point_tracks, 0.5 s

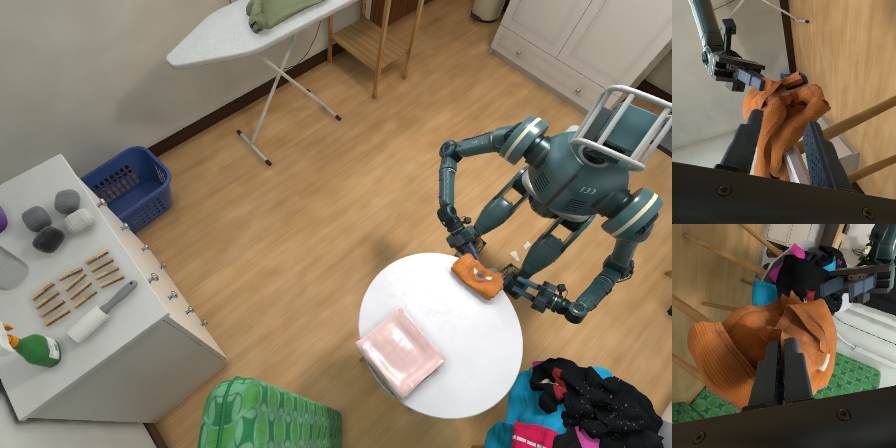R 558 134 1565, 52 85 0, 63 -39 -68, 4. L 708 235 1504, -76 -41 50, -9 83 54, 39. Base. Camera 2134, 2 -47 -88
0: (457.4, 230.9, 1.565)
1: (470.5, 257.1, 1.573)
2: (475.6, 255.2, 1.557)
10: (549.3, 299.4, 1.444)
11: (514.6, 289.2, 1.520)
12: (519.9, 277.8, 1.488)
base: (0.000, 0.000, 0.000)

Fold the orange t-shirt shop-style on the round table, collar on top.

0: (457.4, 230.8, 1.565)
1: (470.4, 257.2, 1.574)
2: (475.8, 255.1, 1.556)
10: (545.4, 297.0, 1.447)
11: (511.3, 286.8, 1.526)
12: (516.2, 275.5, 1.494)
